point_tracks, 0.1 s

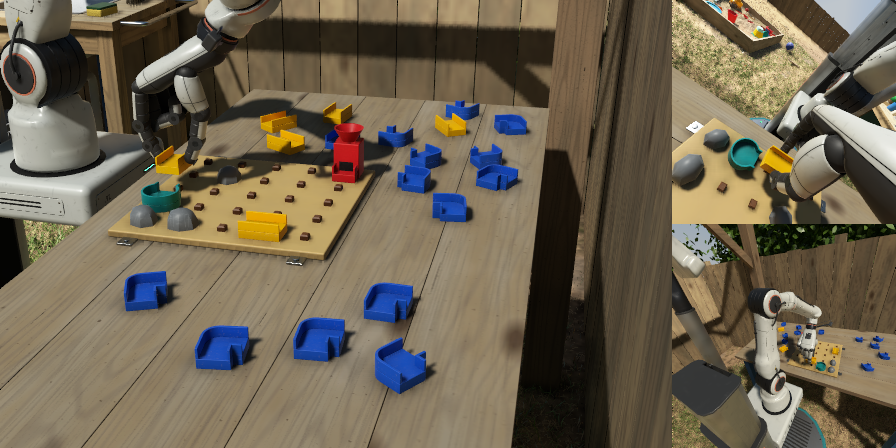R -263 -117 1380, 1 91 41, -97 -9 23, 20, tips 22 38 176, 22 94 178, 9 64 89, -15 60 80, -31 59 73. Base. Camera 545, -1 -91 -42
0: (165.9, 77.8, 1.331)
1: (184.3, 151.4, 1.376)
2: (161.6, 149.7, 1.385)
3: (0.022, 0.038, 0.176)
4: (0.022, 0.094, 0.178)
5: (0.009, 0.064, 0.089)
6: (-0.015, 0.060, 0.080)
7: (-0.031, 0.059, 0.073)
base: (0.000, 0.000, 0.000)

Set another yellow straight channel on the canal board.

0: (166.5, 79.2, 1.332)
1: (180.4, 152.4, 1.378)
2: (166.5, 151.4, 1.384)
3: (0.023, 0.049, 0.174)
4: (0.023, 0.083, 0.175)
6: (-0.015, 0.060, 0.079)
7: (-0.030, 0.059, 0.073)
